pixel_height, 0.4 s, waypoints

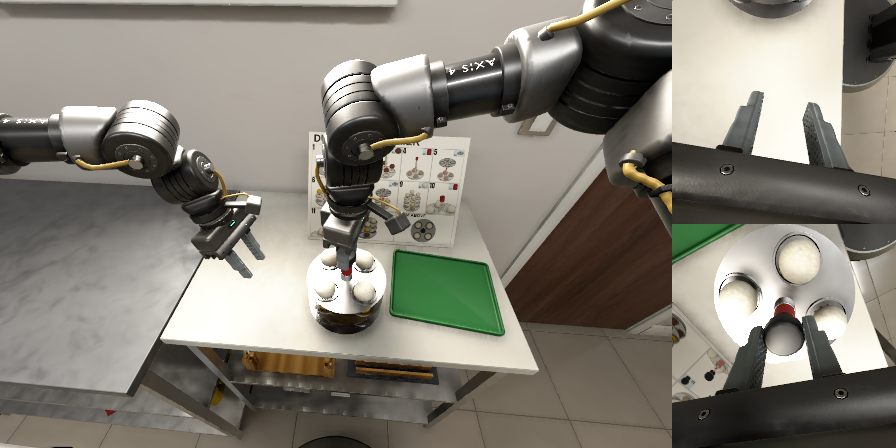R 22 397 319, 1 100 0, -38 0 -93, 34. L -173 441 332, 33 94 -11, -33 0 -94, 38. Base. Camera 584, 0 70 71, 100 0 0

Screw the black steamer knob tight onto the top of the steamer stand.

R346255186500502500518 L251262143 B500500500
